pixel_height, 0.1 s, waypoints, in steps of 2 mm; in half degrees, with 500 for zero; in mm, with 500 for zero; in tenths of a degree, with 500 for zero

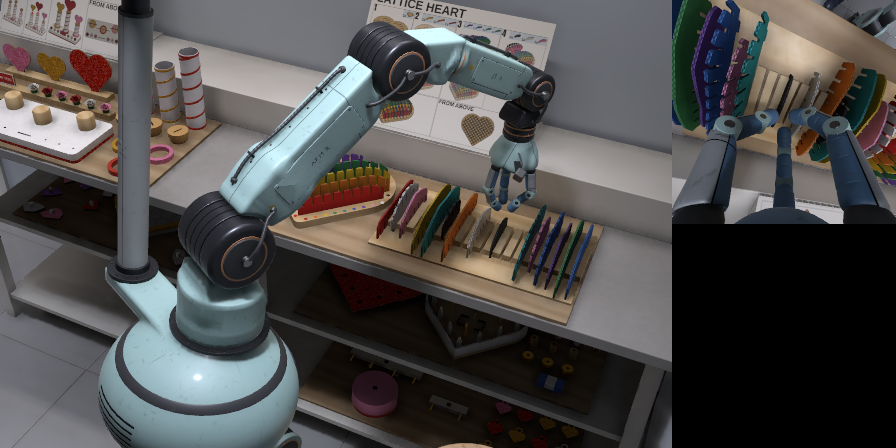R 338 999 1360, -6 100 -7, -83 -1 56, 15, tips 0 -16 147, 13 8 147, -13 8 146. Base. Camera 1906, 0 61 79, 100 0 0

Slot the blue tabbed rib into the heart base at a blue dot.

R518207454500502499501t500500500i500500500m501500500 B499500500
